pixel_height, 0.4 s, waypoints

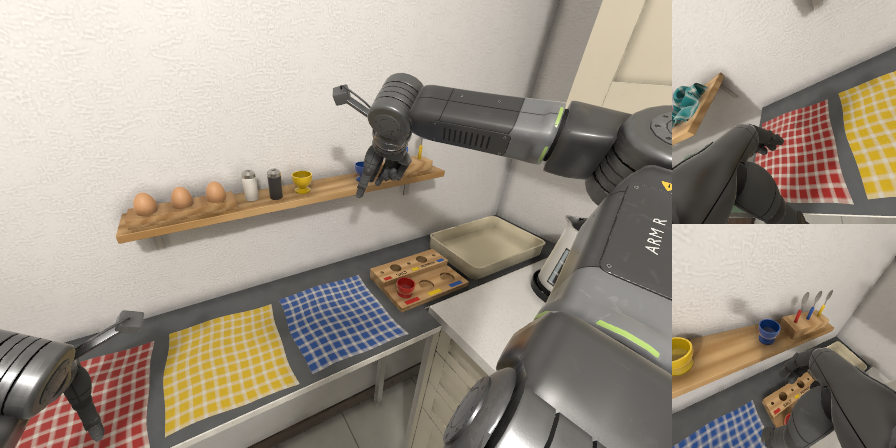R 71 252 608, -30 94 16, 48 0 88, 65, tips 15 7 125, 24 87 126, 6 87 125, -10 40 66, -22 39 59. L -383 468 263, 0 100 0, 75 0 -66, 96, tips 15 12 123, 21 -106 124, 4 -106 125, -13 -107 122, -28 -104 102. Base. Head -49 30. Camera 603, 0 50 87, 100 0 0

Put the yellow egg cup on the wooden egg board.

R332161391498497497501t500500500i500500500m500500500r500500500l500500500 L084403135500500500500 B500500500
